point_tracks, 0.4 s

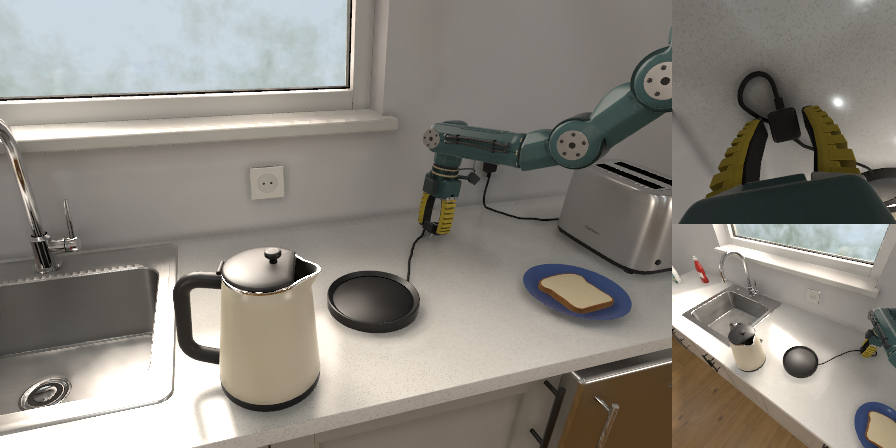R 246 7 1148, -12 92 38, 50 38 -78, 49. Base. Camera 1447, 2 -90 -44
0: (441.8, 180.7, 1.102)
1: (423.1, 220.7, 1.175)
2: (441.4, 231.3, 1.121)
base: (0.000, 0.000, 0.000)

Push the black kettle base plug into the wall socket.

0: (441.8, 181.5, 1.103)
1: (428.1, 224.3, 1.160)
2: (435.9, 228.8, 1.137)
